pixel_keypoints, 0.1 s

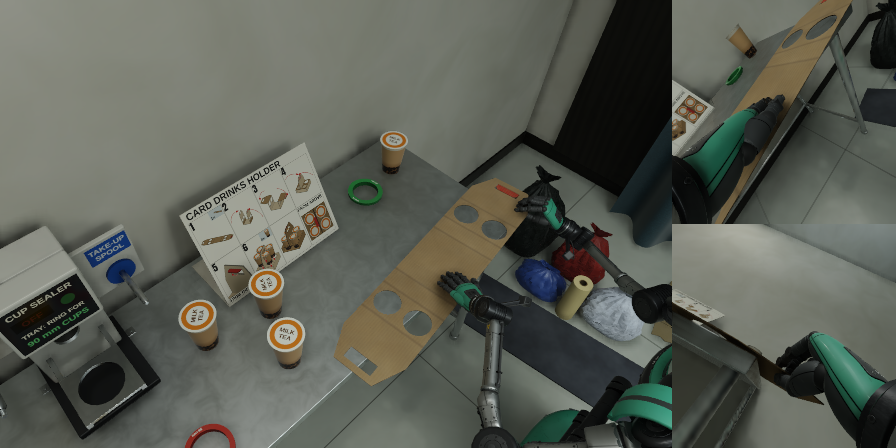R 604 -48 1667, -88 -17 45, -22 -70 -68, 0, tips 17 40 124, 25 52 126, 4 52 124, -13 50 123, -28 49 110. L 367 239 1449, -4 57 82, 26 80 -54, 30, tips 55 -103 75, 27 -144 97, 4 -153 102, -17 -145 97, -40 -123 85. Base. Camera 1233, 1 -65 -76

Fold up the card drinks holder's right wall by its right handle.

R720487501681481501681475501t503533482i494481491m501492496r501493497l500500500 L636595504629634504624617500t501500500i500500500m501513512r500500500l500500500 B500500500
